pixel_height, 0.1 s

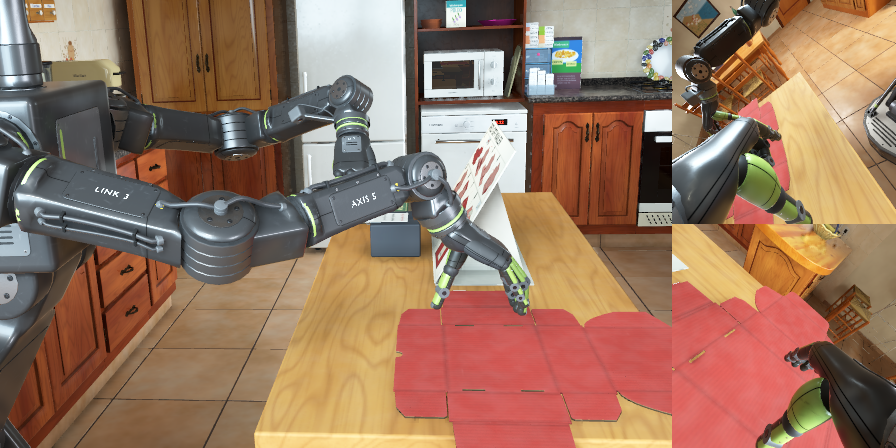R 192 415 1046, -6 100 8, 100 6 6, 96, tips 15 -12 123, 21 106 124, 4 106 125, -13 107 122, -28 104 102. L 7 339 1308, 1 100 0, 2 0 100, 71, tips 15 12 123, 15 -104 124, 6 -44 75, -10 -40 67, -21 -39 60. Base. Camera 518, -1 27 96, 100 4 0

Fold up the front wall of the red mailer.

R474292105495496495500t500500500i500500500r500500500 L346212178500500500501t500500500i500498500m500500500r500500500l500500500 B500500500
